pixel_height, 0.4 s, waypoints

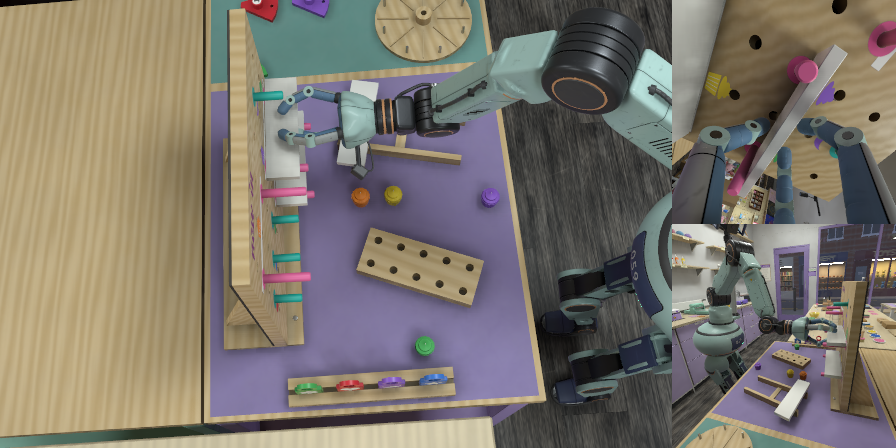R -148 1108 591, -100 5 -4, -5 -100 0, 36, tips 0 -27 147, 22 13 146, -22 13 147. Base. Camera 1368, -6 94 35, 100 6 0

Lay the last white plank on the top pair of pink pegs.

R302121259500500500502t500499499i502501500m498501500
